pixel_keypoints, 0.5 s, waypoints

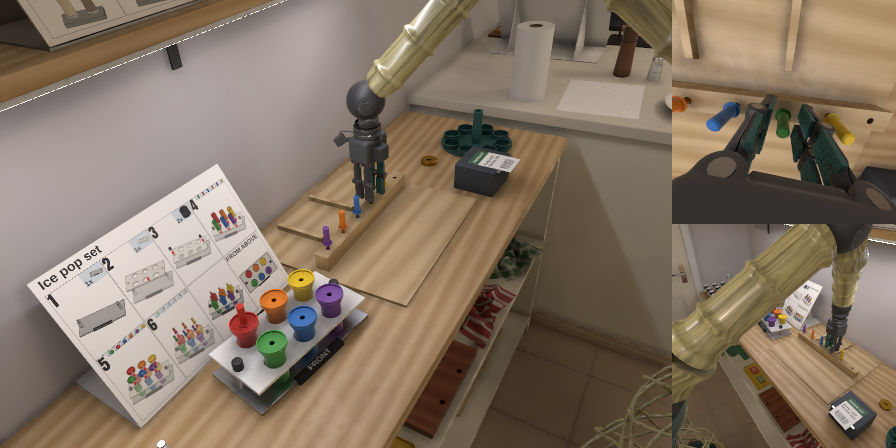R 84 -87 1271, 8 81 58, 65 -49 58, 31. Base. Camera 1616, -8 -81 -58

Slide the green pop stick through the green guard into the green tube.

R531381501531449507535443493 B500500500
